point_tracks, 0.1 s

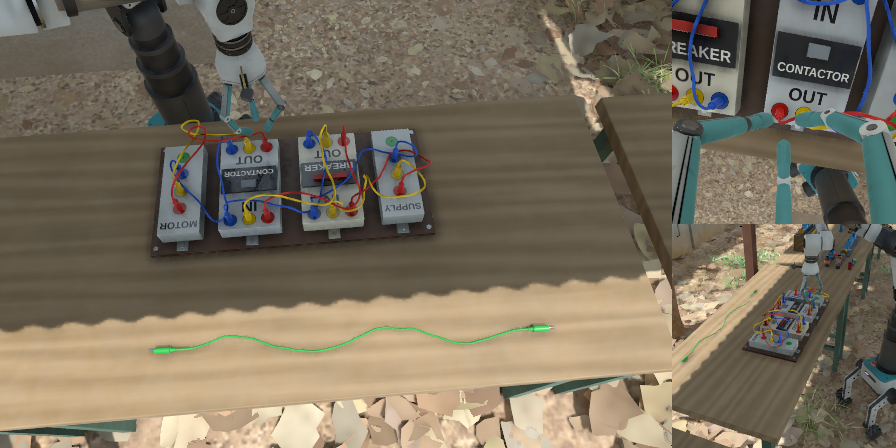R -159 -201 926, 2 45 89, -96 -23 14, 27, tips 0 -20 199, 17 10 200, -17 10 199. Base. Camera 876, -2 -44 -90
0: (244.3, 80.1, 0.819)
1: (267.2, 125.7, 0.923)
2: (245.2, 121.1, 0.929)
3: (0.000, -0.020, 0.199)
4: (0.017, 0.010, 0.200)
5: (-0.017, 0.010, 0.199)
base: (0.000, 0.000, 0.000)

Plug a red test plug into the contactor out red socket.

0: (228.7, 85.5, 0.764)
1: (251.9, 137.1, 0.865)
2: (234.4, 123.8, 0.879)
4: (0.019, 0.010, 0.200)
